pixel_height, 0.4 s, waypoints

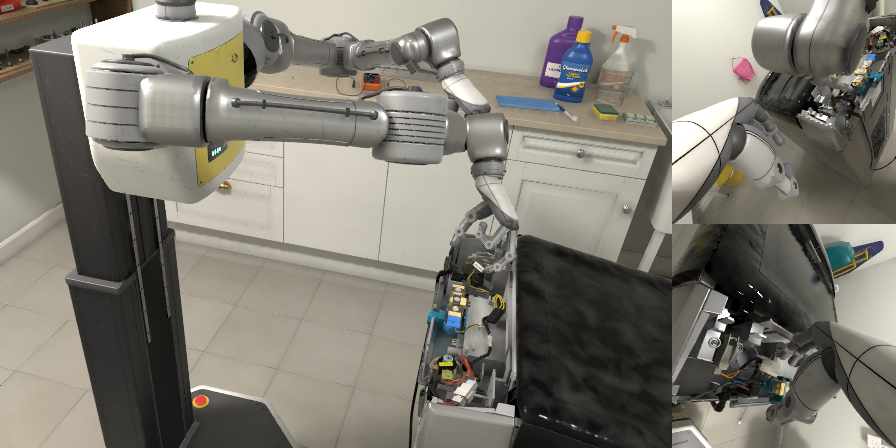R 300 604 924, -47 86 -22, 69 20 -70, 69, tips 12 9 134, 26 94 136, 7 94 135, -11 43 71. L 298 482 1170, 0 100 0, -71 0 70, 16, tips 16 -28 122, 17 -73 124, 7 -47 80, -11 -44 71. Base. Camera 700, 3 51 86, 100 -5 0

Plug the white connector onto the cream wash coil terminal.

R472258075500500500499t499500500i500499500m500500500r500501500 L459144218500500500501t501500500i500500500m500500500r500500501
